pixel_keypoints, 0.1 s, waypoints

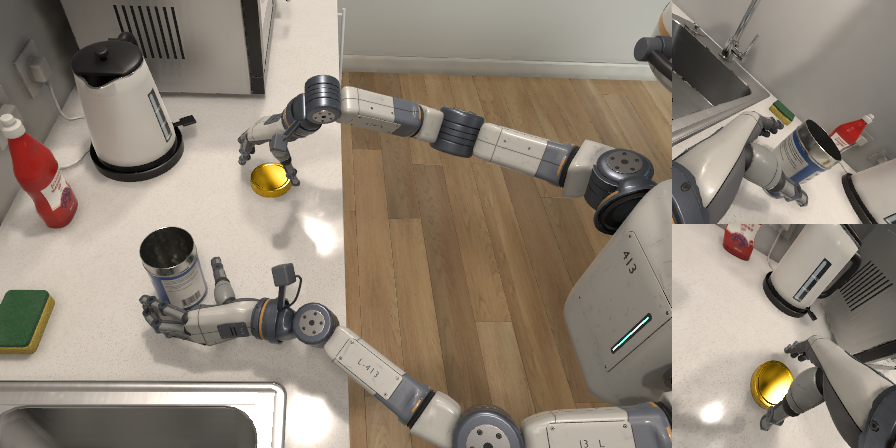R -129 -106 963, -5 63 77, -87 -40 27, 96, tips 15 -12 123, 21 106 124, 4 106 125, -13 107 122, -28 104 102. L -233 90 761, -64 -47 61, 76 -48 44, 96, tips 15 12 123, 21 -106 124, 4 -106 125, -13 -107 122, -28 -104 102. Camera 725, 4 -63 -78

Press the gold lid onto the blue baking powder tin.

R430359521458447520409414518 L376634518371541517304598518
